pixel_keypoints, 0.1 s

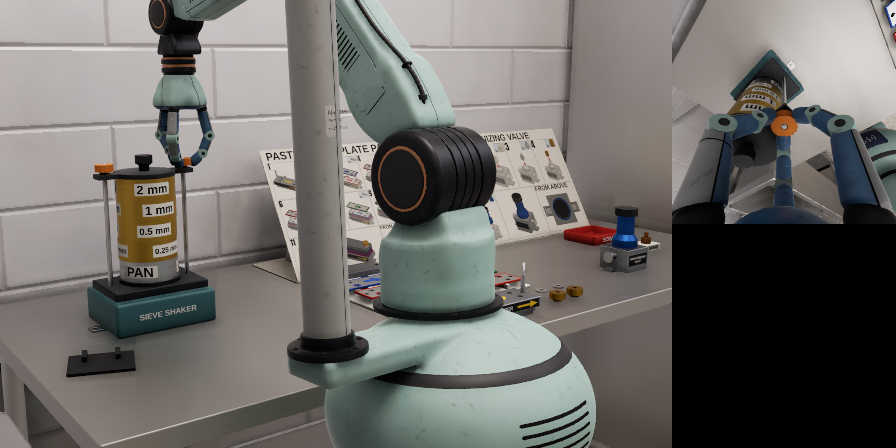R -274 -116 1470, 1 98 19, 80 11 -59, 22, tips 0 -19 145, 16 9 145, -18 10 146. Base. Camera 460, 0 -98 -20

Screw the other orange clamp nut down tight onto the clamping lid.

R344299499340400498354401500t500529482i463483469m535478470 B500500500
